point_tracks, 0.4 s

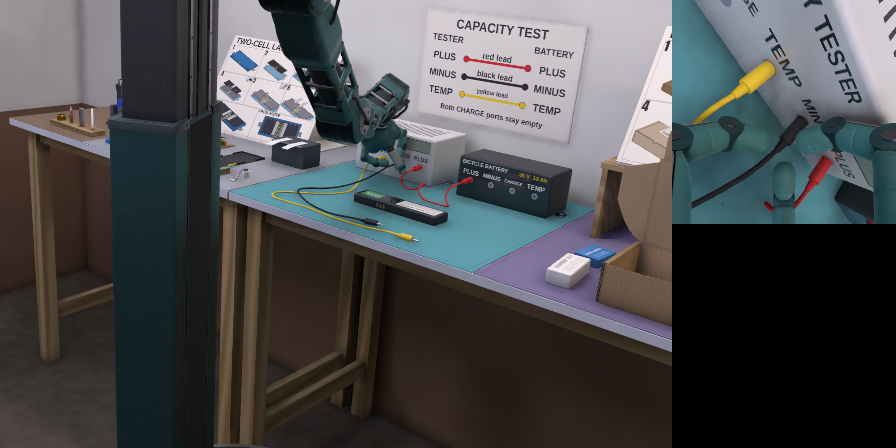R 144 -147 1895, 38 56 74, 92 -17 -35, 25, tips 0 -22 137, 17 10 136, -18 11 136. Base. Camera 512, 7 -94 -32
0: (377.5, 130.7, 1.807)
1: (385.8, 164.3, 1.903)
2: (403.3, 160.8, 1.887)
3: (0.000, -0.022, 0.137)
4: (0.017, 0.010, 0.136)
5: (-0.018, 0.011, 0.136)
base: (0.000, 0.000, 0.000)

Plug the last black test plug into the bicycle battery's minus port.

0: (371.1, 119.3, 1.775)
1: (380.1, 154.8, 1.870)
2: (398.4, 151.1, 1.853)
3: (0.000, -0.022, 0.136)
4: (0.018, 0.011, 0.137)
5: (-0.019, 0.011, 0.136)
